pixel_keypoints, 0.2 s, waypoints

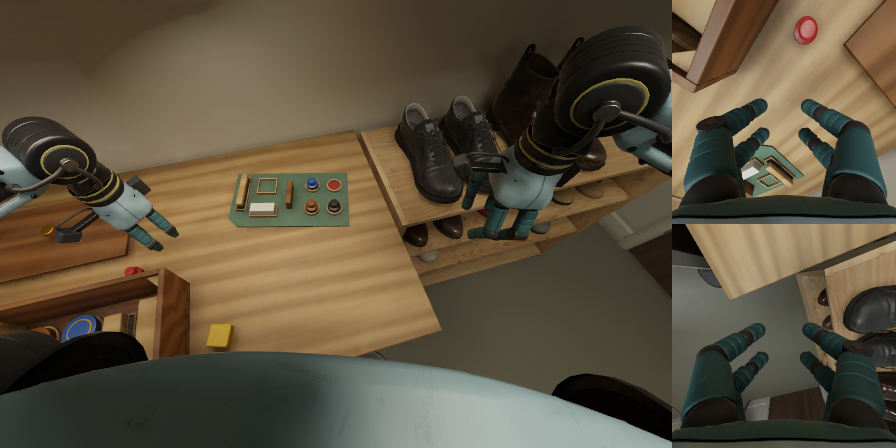R 234 -10 417, 0 50 86, 8 -86 50, 38, tips 18 -27 131, 19 27 131, -19 27 131, -19 -26 131. L -357 17 523, 1 49 87, -81 -51 29, 34, tips 19 25 131, 19 -25 131, -19 -25 131, -19 25 131. Base. Camera 1352, 0 -50 -87

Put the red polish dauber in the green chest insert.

R693411500649511503641469497t500499500i500500500m500500500r500500500 L242482478283524476304539486t500500500m500499500r500500500 B500500500
